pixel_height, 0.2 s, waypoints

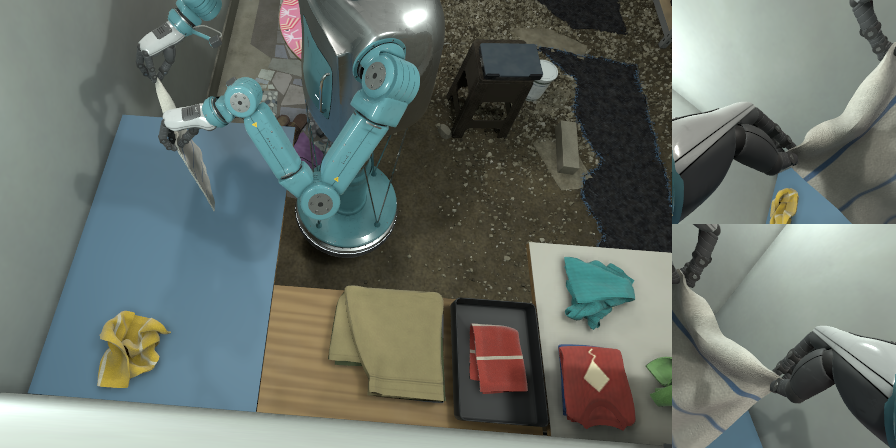R -440 835 765, -37 89 -26, -73 -45 -51, 1, tips 13 31 124, 21 47 125, 2 48 126. L -357 836 572, -43 90 -10, 87 44 19, 0, tips 15 -35 124, 22 -50 126, 2 -49 125. Base. Camera 1213, 2 92 40, 100 -2 0

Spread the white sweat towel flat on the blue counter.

R141083377498497501499t506531487i498481490m503489493 L165149378500497502500t504469486i497521489m502509495 B500500500
